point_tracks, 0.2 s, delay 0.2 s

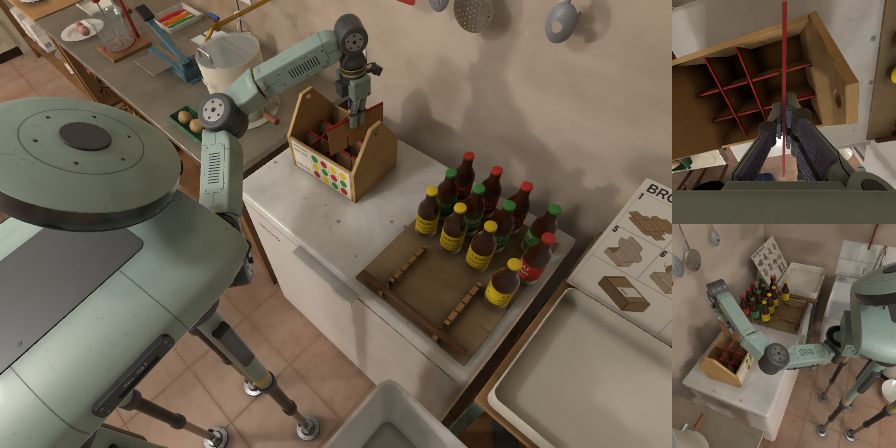R 55 -293 1108, 9 58 81, 53 66 -53, 2. Base. Camera 945, -8 -59 -81
0: (352.6, 81.2, 1.011)
1: (352.6, 116.5, 1.113)
2: (356.9, 120.5, 1.102)
base: (0.000, 0.000, 0.000)

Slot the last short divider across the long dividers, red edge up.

0: (353.6, 86.0, 1.022)
1: (353.2, 121.0, 1.123)
2: (357.7, 124.4, 1.113)
